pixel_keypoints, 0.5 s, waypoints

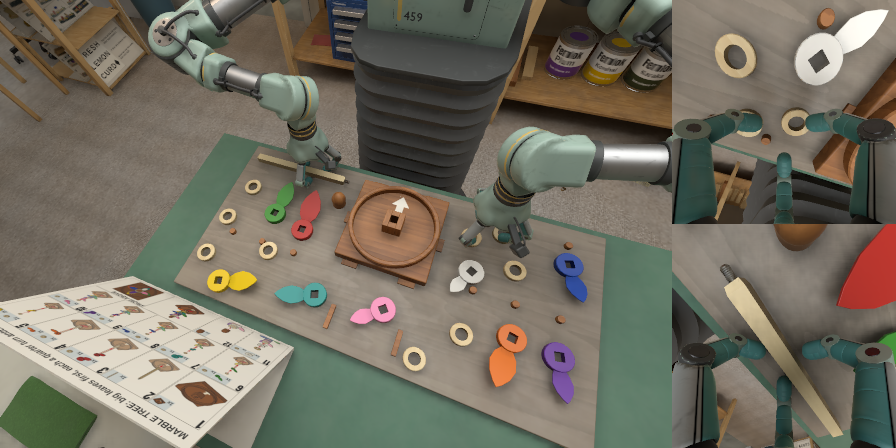R -55 -131 837, 10 46 88, -98 17 2, 44, tips 0 -30 132, 26 15 132, -26 15 132. L 305 17 678, 9 46 88, -84 52 -18, 52, tips 0 34 136, 30 -17 136, -30 -17 135. Base. Camera 684, -10 -46 -88

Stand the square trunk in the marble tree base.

R469375501485421502470424501t500515500i487492500m513492500 L667465500632525499660496501t500500500i500501500m500500500 B500500500
